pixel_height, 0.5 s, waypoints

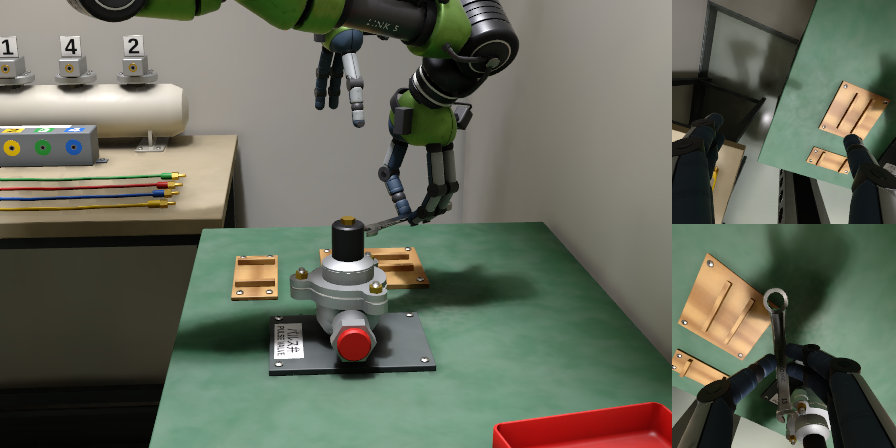R 98 340 1067, -6 100 -5, 72 1 -69, 7, tips 0 -15 145, 12 9 145, -12 8 145. L 8 265 1350, 0 100 -1, 32 -1 -95, 126, tips 0 75 145, 12 -73 147, -12 -74 147. Base. Camera 457, 0 32 95, 100 0 0

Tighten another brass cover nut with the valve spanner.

R456236098500550499493t500523489i500480489m500479488 L340107192t500500500i500500500m500500500 B500500500
